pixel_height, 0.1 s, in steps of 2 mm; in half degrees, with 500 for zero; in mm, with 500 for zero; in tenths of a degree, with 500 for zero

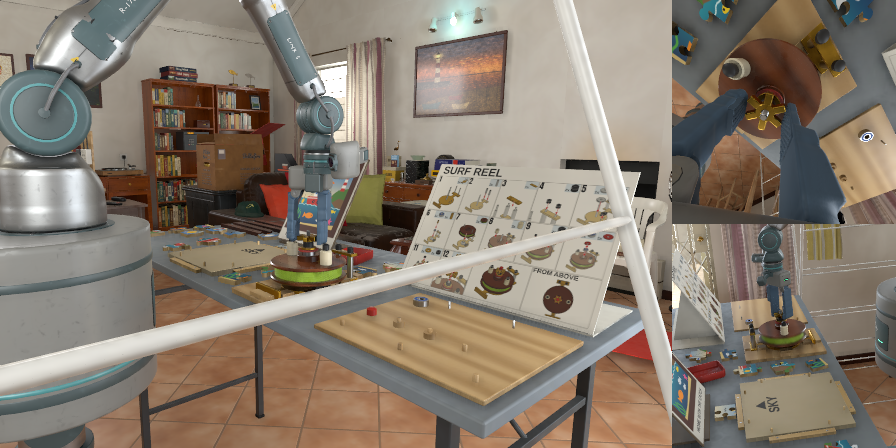R -35 193 993, -1 100 0, 97 1 -26, 45. Base. Camera 1111, 0 16 99, 100 -1 0

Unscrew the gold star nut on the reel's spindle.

R318237459500499500490 B500500500
